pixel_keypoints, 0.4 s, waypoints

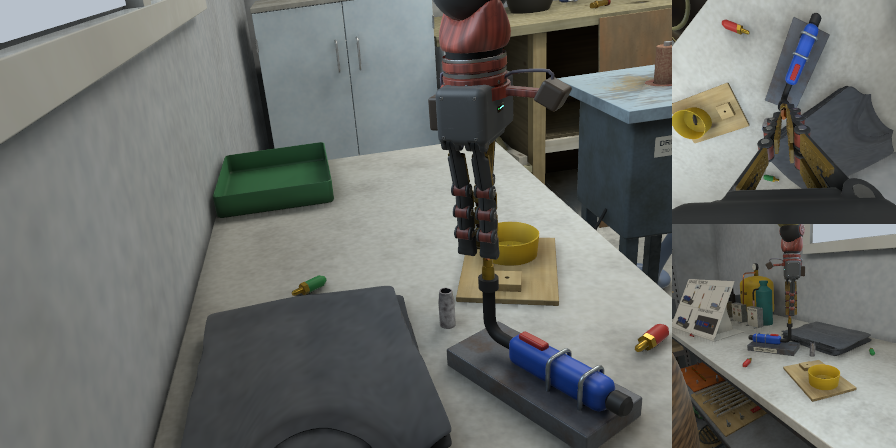R 164 15 708, 13 91 39, -54 40 -74, 7. Camera 1264, -12 -91 -40

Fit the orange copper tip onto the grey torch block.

R643363503655513489638516518
